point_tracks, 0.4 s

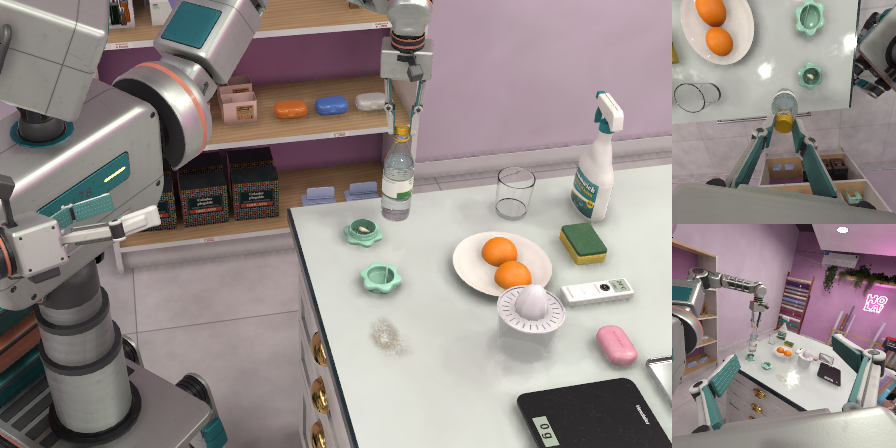R -278 -23 1237, 79 -32 53, 59 13 -80, 144. L 134 -201 1817, -1 78 63, -100 -7 7, 30. Camera 1216, 2 -78 -63
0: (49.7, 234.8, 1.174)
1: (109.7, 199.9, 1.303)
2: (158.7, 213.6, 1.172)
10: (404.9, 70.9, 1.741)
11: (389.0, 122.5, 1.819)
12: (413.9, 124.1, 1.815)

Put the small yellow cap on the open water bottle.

0: (50.8, 234.5, 1.174)
1: (110.6, 199.7, 1.303)
2: (159.8, 213.4, 1.173)
10: (405.4, 70.8, 1.742)
11: (392.7, 122.6, 1.819)
12: (409.9, 123.9, 1.817)
